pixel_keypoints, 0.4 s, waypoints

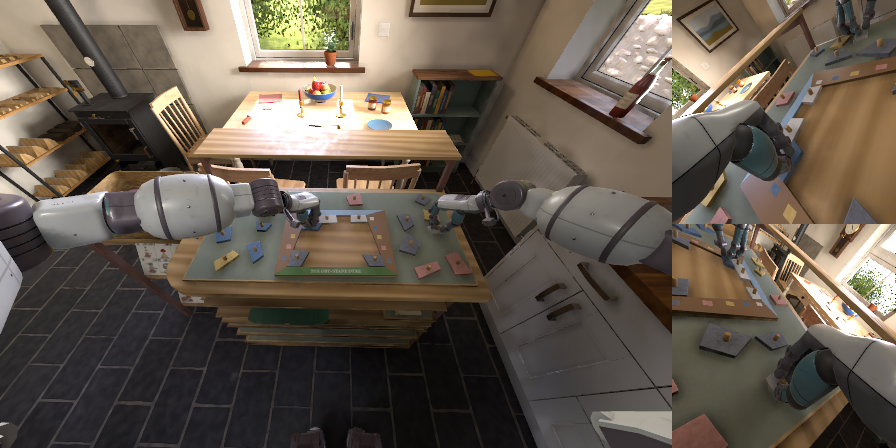R 378 5 819, -3 63 78, -68 -58 45, 10, tips 22 41 153, 34 70 155, 9 73 154. L -95 -5 814, 2 58 81, -60 66 -46, 0, tips 21 -47 153, 34 -67 155, 9 -67 154. Base. Head 0 49. Camera 663, 0 -66 -75

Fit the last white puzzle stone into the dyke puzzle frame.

R616467502603503505599499499t500504500i500494500m500492500 L469466507470502503476494509t500496499i499502499m500503499 B500500500 E500499
